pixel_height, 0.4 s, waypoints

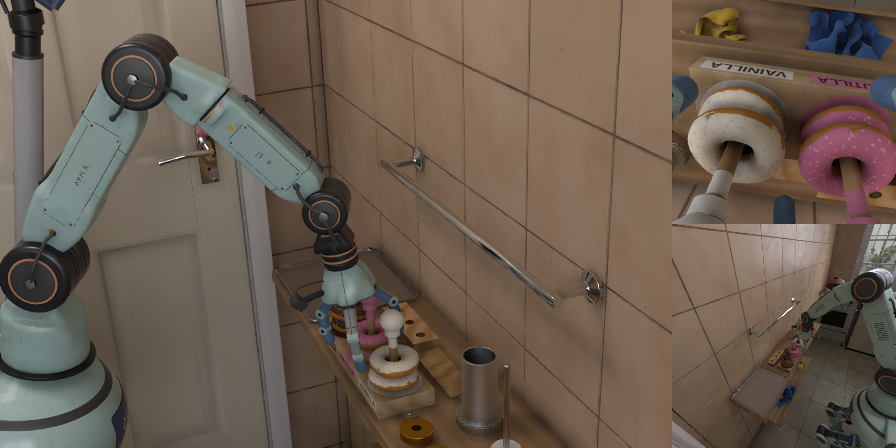R -11 810 1342, 17 99 -2, 7 1 100, 120, tips 0 -68 147, 59 34 146, -59 34 147. Base. Camera 903, -3 40 91, 100 7 0

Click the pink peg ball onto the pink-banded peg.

R361347080500500500499t500501500i500500500m499500500 B500500500
